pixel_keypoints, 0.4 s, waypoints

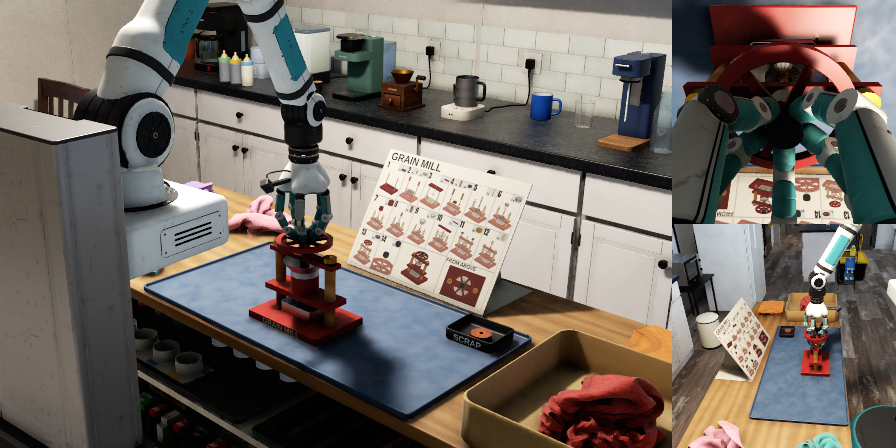R -63 15 1731, 0 94 34, 14 -33 93, 21, tips 0 -19 146, 19 -6 146, 11 15 147, -11 15 146, -17 -6 146. Base. Camera 804, 0 -94 -34

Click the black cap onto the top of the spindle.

R467425500466516498470504502t500499500i503499500m501502500r499502500l498500499
